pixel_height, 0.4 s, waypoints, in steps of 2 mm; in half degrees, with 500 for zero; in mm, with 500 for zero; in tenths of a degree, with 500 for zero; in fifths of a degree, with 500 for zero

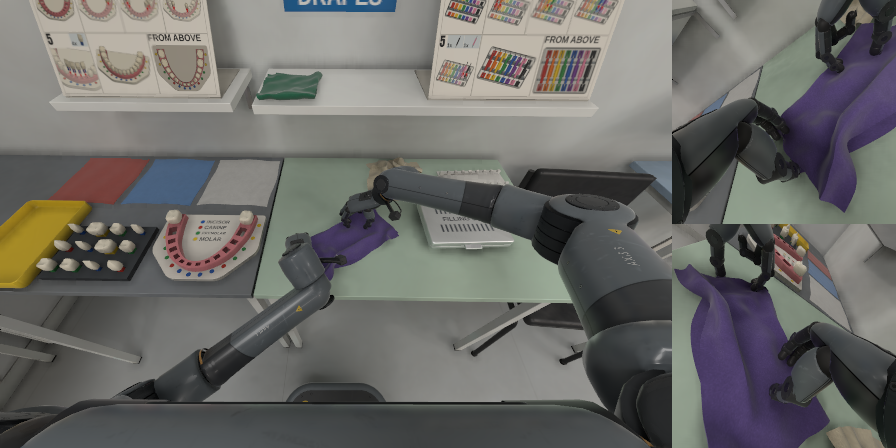R 68 624 487, 1 100 0, -97 1 24, 39, tips 17 19 123, 26 74 124, 6 75 125, -13 40 67. L -86 622 360, -1 100 8, 28 8 -96, 47, tips 17 -15 124, 26 -79 125, 6 -79 125, -13 -40 67. Base. Head 0 52. Camera 1421, 0 79 62, 100 0 0

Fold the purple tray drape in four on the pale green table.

R356223398500500500501t500500500i500500501m500500500r500500500 L306258398500500500510t501508500i500495500m500496500r500499500 B500500500
